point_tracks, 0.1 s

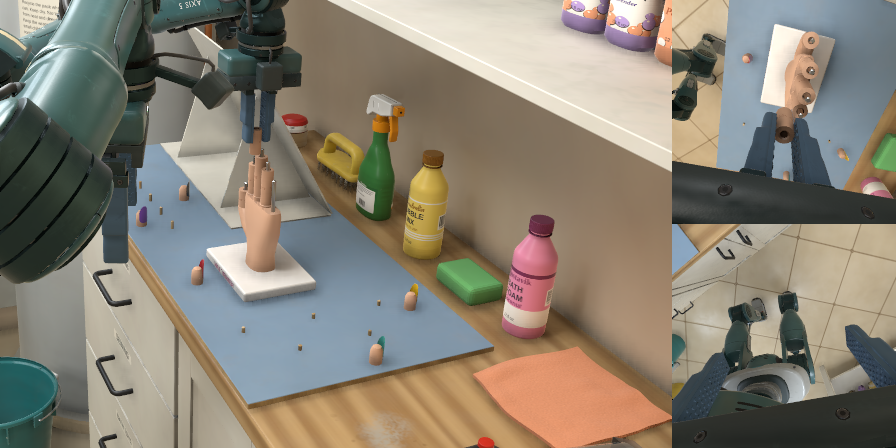R -196 -4 888, -7 90 42, 12 43 -89, 110. L -116 -132 1411, -8 90 42, 89 -13 45, 16. Base. Camera 735, 7 -90 -42
0: (117.3, 92.0, 0.837)
1: (124.9, 189.9, 0.946)
2: (114.5, 250.6, 0.830)
10: (259.5, 51.1, 1.360)
11: (266.6, 130.9, 1.419)
12: (243.9, 133.0, 1.403)
base: (0.000, 0.000, 0.000)

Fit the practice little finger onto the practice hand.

0: (117.3, 92.2, 0.837)
1: (124.8, 190.0, 0.946)
2: (114.4, 250.8, 0.830)
10: (277.6, 55.5, 1.350)
11: (279.6, 136.2, 1.405)
12: (266.7, 137.5, 1.396)
